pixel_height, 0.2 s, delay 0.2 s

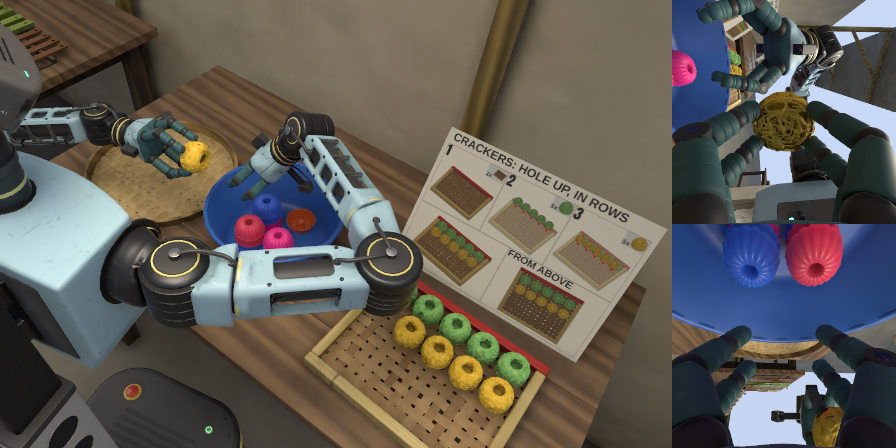R -128 747 766, -53 80 27, -46 0 -89, 55, tips 18 -36 131, 19 35 131, -19 35 131, -19 -35 131. L -238 677 752, 89 -9 -45, -8 -100 4, 38, tips 19 26 131, 19 -28 131, -19 -28 131, -19 27 131. Base. Camera 908, 5 75 66, 100 -6 0

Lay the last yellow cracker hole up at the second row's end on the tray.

R233171197519500537501t500500500i500500500m500500500r500500500 L187153231500500500485t499495499i501508499m501509499r501492499 B500500500
